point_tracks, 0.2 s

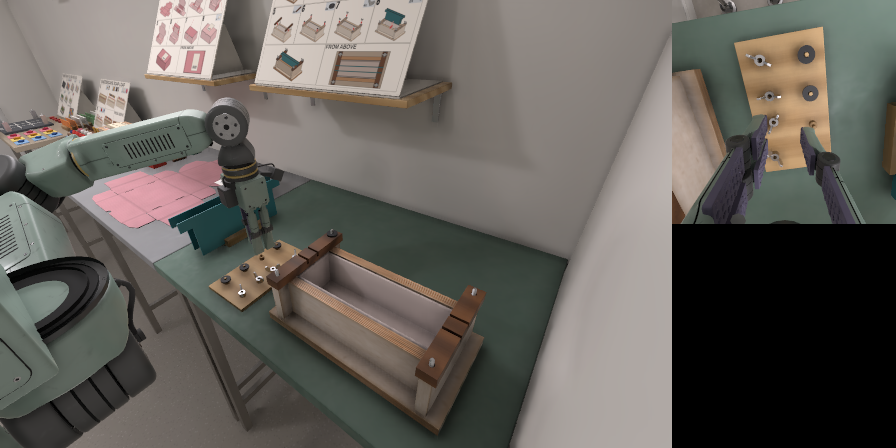R -166 32 670, 7 84 54, -67 -37 65, 33. Base. Camera 478, -5 -84 -54
0: (244.0, 187.0, 0.605)
1: (263.1, 243.1, 0.653)
2: (250.4, 233.1, 0.687)
base: (0.000, 0.000, 0.000)

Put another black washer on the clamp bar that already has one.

0: (229.9, 197.8, 0.623)
1: (249.1, 251.7, 0.670)
2: (237.3, 241.5, 0.705)
